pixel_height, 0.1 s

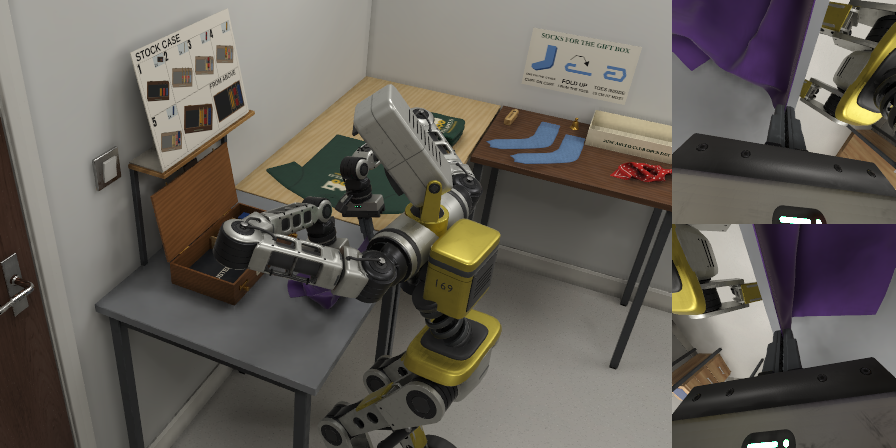R 153 1092 1604, 26 96 -12, -87 29 39, 2. L 57 1092 1391, 26 96 -11, 87 -28 -40, 2. Base. Camera 1199, 3 55 84, 100 -6 0

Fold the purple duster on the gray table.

R358226129508500514498 L322272128506500514498 B500500500
